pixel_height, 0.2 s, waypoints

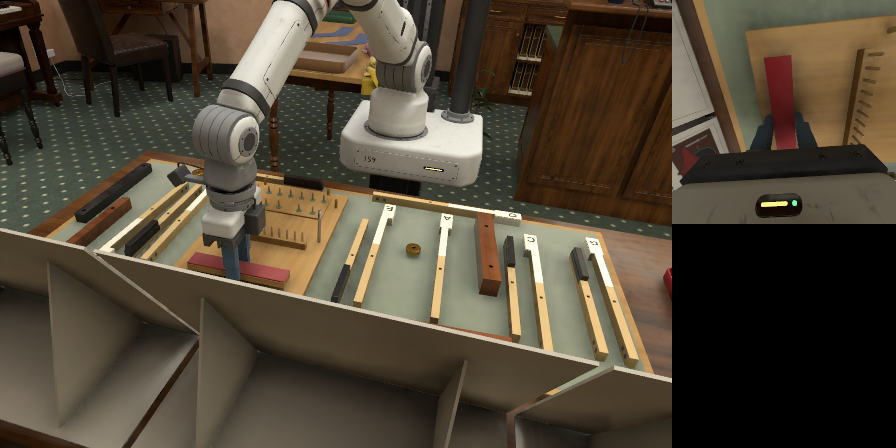R -135 485 601, 0 100 0, 25 0 97, 29. Base. Camera 529, 2 55 83, 100 -4 0

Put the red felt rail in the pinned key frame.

R237267041500500500471 B500500500
